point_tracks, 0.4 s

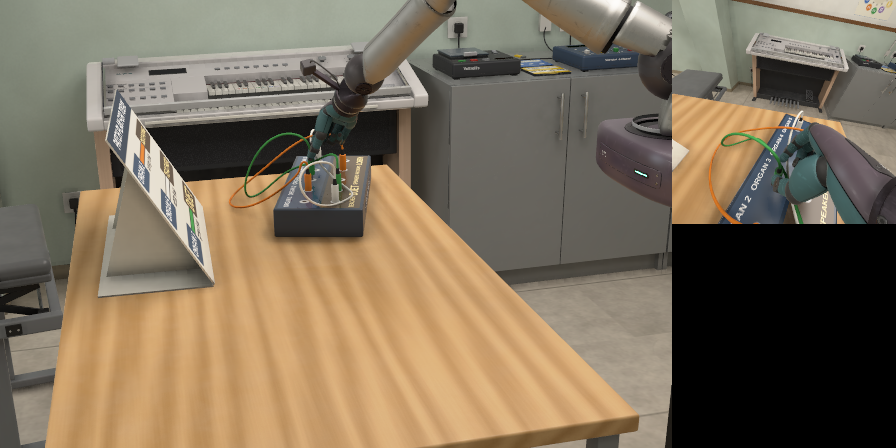R -49 -149 1894, -43 85 30, 0 -34 94, 10, tips 15 29 124, 15 65 125, 6 43 74, -10 40 66, -22 39 59. Base. Camera 615, -3 -94 -34
0: (336.2, 98.5, 1.858)
1: (310.9, 152.6, 1.880)
2: (311.3, 148.7, 1.908)
3: (0.015, 0.029, 0.124)
4: (0.015, 0.065, 0.125)
5: (0.006, 0.043, 0.074)
6: (-0.010, 0.040, 0.066)
7: (-0.022, 0.039, 0.059)
base: (0.000, 0.000, 0.000)

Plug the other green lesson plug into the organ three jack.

0: (336.1, 99.5, 1.859)
1: (310.8, 153.1, 1.883)
2: (311.1, 150.0, 1.906)
3: (0.015, 0.033, 0.124)
4: (0.015, 0.061, 0.125)
7: (-0.021, 0.039, 0.059)
